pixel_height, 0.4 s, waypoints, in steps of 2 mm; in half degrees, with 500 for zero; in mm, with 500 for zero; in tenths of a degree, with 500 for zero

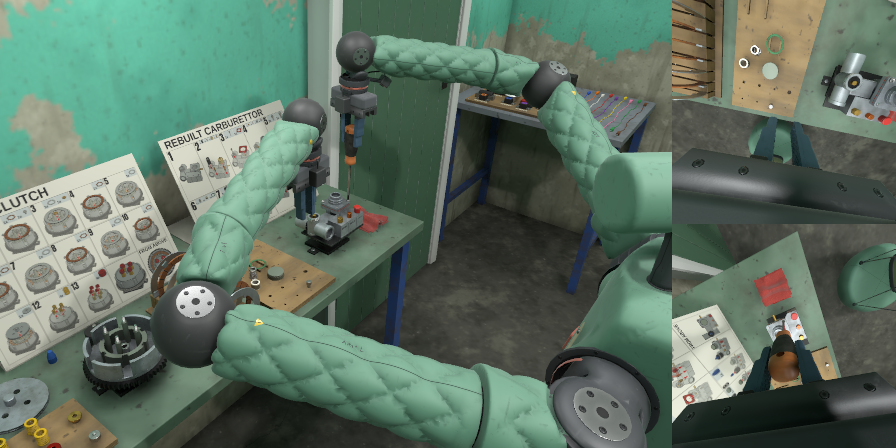R 49 513 1248, -1 100 0, 67 1 -75, 31. L -54 599 1044, 0 100 0, 62 0 79, 21. Base. Camera 1626, 1 52 86, 100 -2 0

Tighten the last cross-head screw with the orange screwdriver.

R350141554499606500469 L304210514 B500500500
